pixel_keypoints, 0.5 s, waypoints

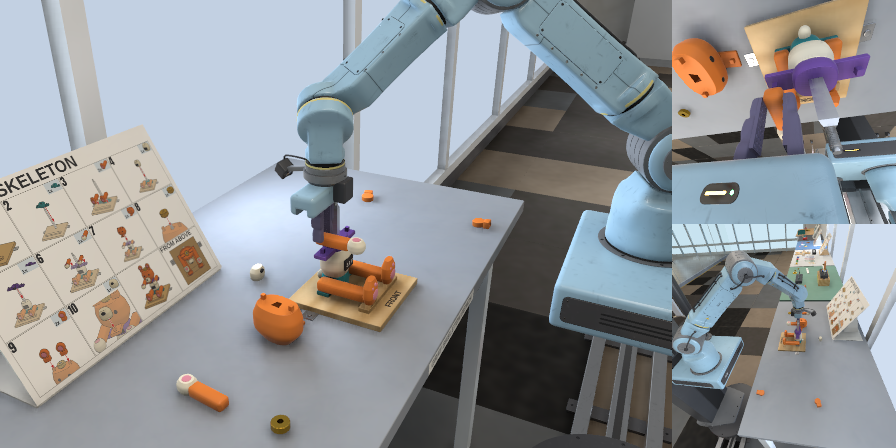R -17 8 1030, 0 90 44, 46 -39 80, 20. Camera 599, 0 -90 -44

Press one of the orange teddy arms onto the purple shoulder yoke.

R488411502484517506492506499
